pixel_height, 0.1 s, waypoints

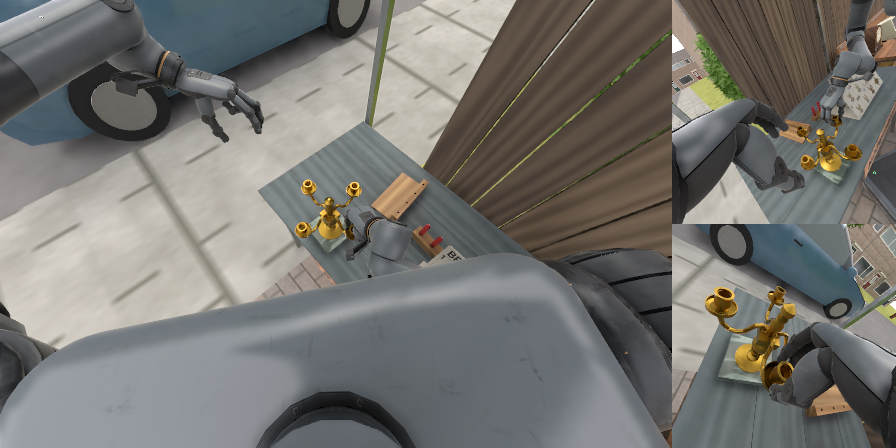R 55 628 258, -5 100 1, -33 -3 94, 31, tips 17 22 123, 26 71 124, 6 70 124, -13 40 67. L -222 387 410, 24 95 -21, -96 20 -19, 67, tips 17 -5 124, 27 -88 125, 6 -88 125, -13 -41 67. Base. Head -11 66. Camera 834, 0 91 41, 100 0 0

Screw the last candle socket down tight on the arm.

R353229206500501500493t500503500i500497500m500495500r500500500 L239130446500501501501t500500500i500500500m500500500r500500499 B500500500
